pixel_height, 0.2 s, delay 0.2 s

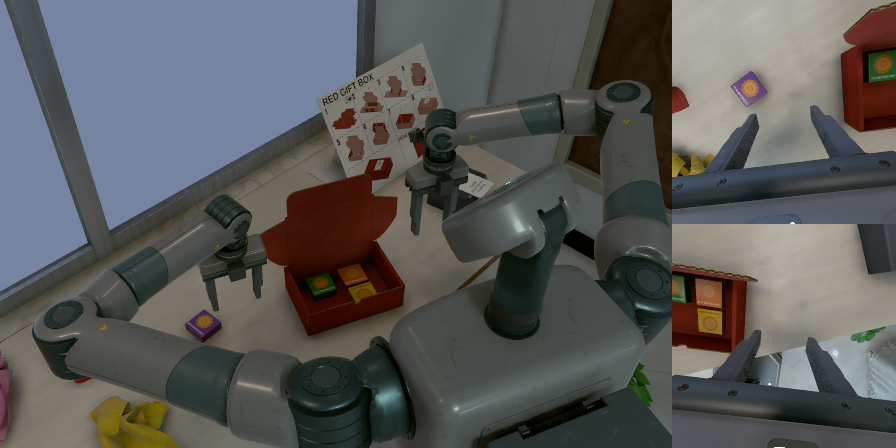R 216 1072 1148, 1 100 0, 93 0 37, 70. L -212 1103 955, -5 99 13, 93 0 38, 81. Base. Camera 1233, 0 68 73, 100 0 0

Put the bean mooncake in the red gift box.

R430223162 L204296129500472501500 B500500500
